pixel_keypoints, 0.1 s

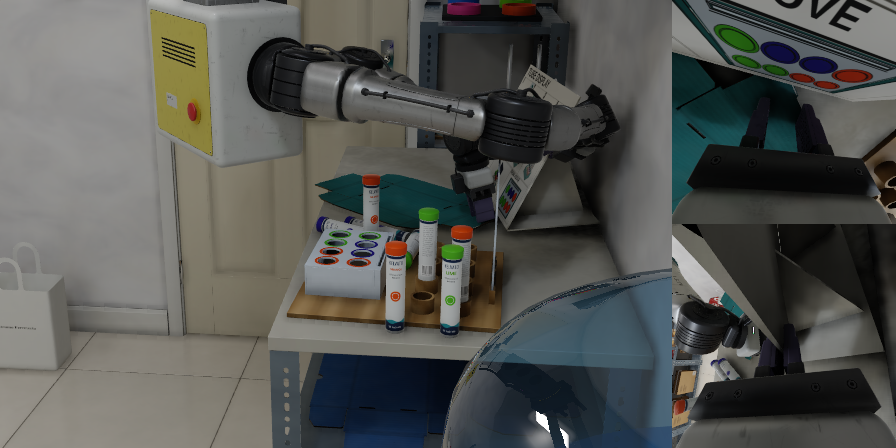R 429 -154 1861, -24 20 95, 92 35 16, 5. L 308 -26 1966, 24 91 33, 13 31 -94, 35. Base. Camera 1528, 0 -94 -34

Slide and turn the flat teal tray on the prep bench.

R740357500708381501717386500 L633403500647487500640476500 B500500500
